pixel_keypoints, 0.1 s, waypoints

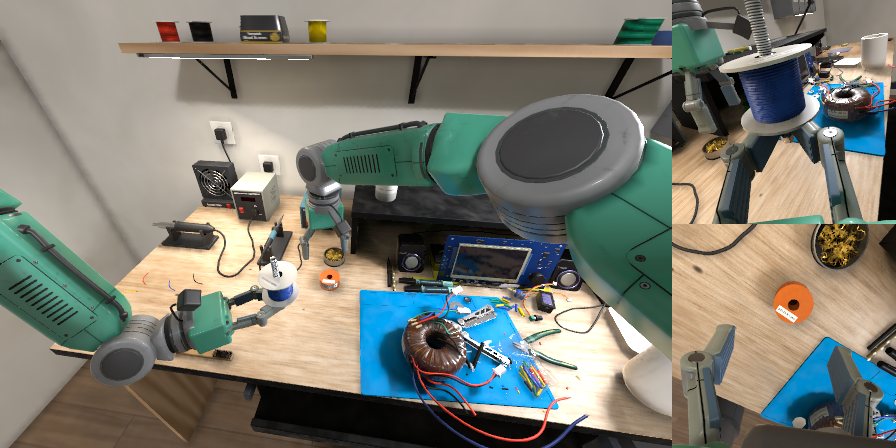R -25 63 603, 0 82 58, 96 -16 21, 79. L -104 131 450, 91 -24 33, 41 53 -74, 10. Base. Camera 531, 0 -81 -59

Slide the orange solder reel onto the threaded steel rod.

R490493568473559559509545564 L366647500442615508439603491 B500499500
